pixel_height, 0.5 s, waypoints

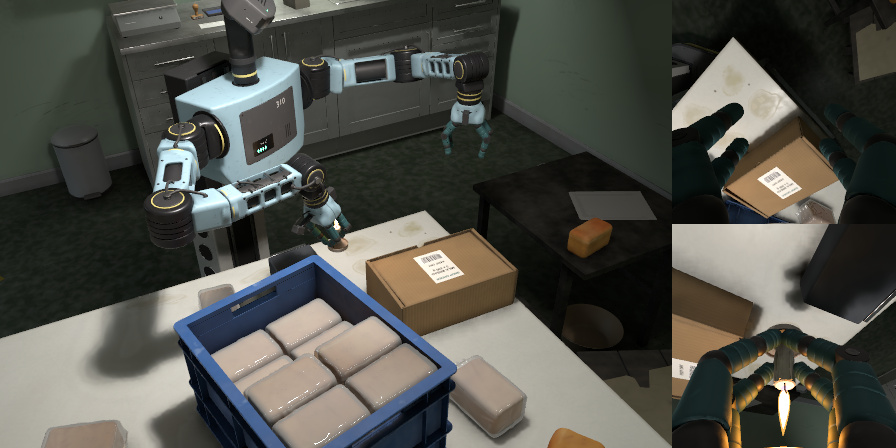R -59 882 1226, 20 95 24, -77 0 64, 0, tips 18 -8 128, 19 6 127, -19 15 131, -19 -15 130. L 296 791 1466, 1 100 0, 95 -1 -32, 70, tips 19 43 131, 19 -43 131, -19 -43 131, -19 43 131. Base. Camera 1064, -3 57 82, 100 6 0

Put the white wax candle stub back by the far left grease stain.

R331236181t500501499i500498499m500488495r500512495 L465148272500500500501t500499500i500500500m500500500r500500500 B509507518
